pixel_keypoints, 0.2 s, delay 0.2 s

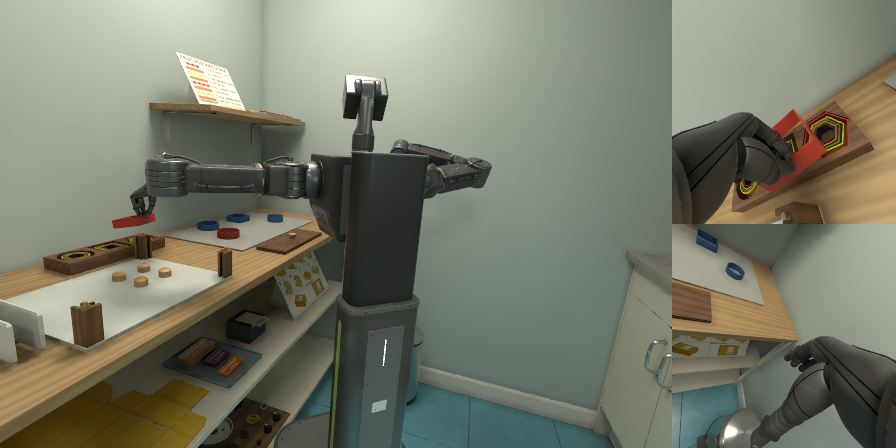R 190 -137 1513, -6 98 21, -40 -22 89, 81, tips 13 -10 103, 18 89 104, 3 90 105, -11 90 102, -24 88 86. L -633 -28 1188, -8 97 22, 98 11 -15, 0, tips 12 -36 104, 19 -44 105, 5 -44 105, -8 -36 47, -19 -35 42. Base. Camera 406, 6 -97 -22

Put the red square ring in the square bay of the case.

R546408498 L294443475298498476293498477t506470482i496517491m499516490r500500500l500500500 B500500500
